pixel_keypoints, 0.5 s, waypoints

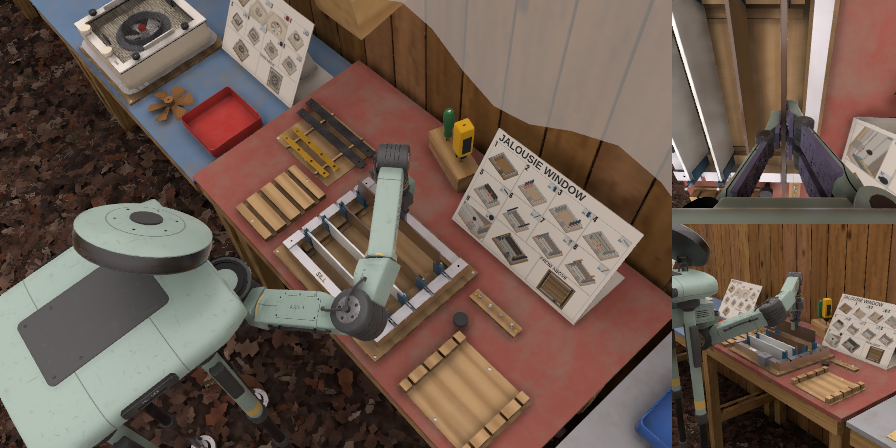R 158 -17 1637, 11 53 84, 77 -59 27, 4. Base. Camera 1520, -12 -52 -85

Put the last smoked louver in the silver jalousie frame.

R558464523558504522563498521 B500500500
